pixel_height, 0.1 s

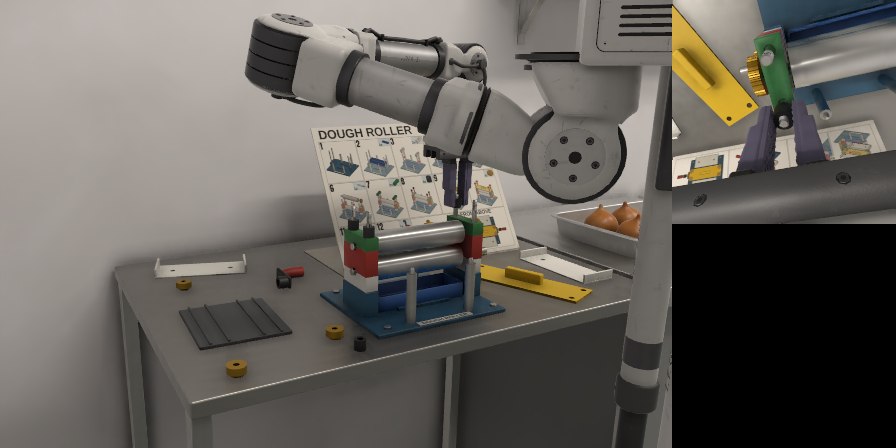R 206 235 1081, 0 100 0, -89 0 -45, 16. Base. Camera 400, 0 25 97, 100 0 0

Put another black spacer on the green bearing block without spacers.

R455202158500500500484
